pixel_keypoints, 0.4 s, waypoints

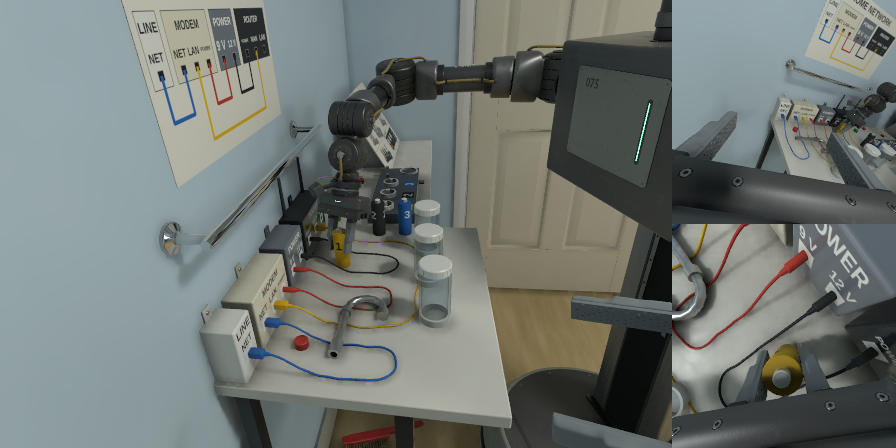R 9 51 945, -9 98 19, -81 -19 55, 33. L 187 106 313, -82 -4 57, 50 -54 68, 110. Camera 528, -10 -89 -45

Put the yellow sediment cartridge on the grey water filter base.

R507442490510524492493517488 L910773500
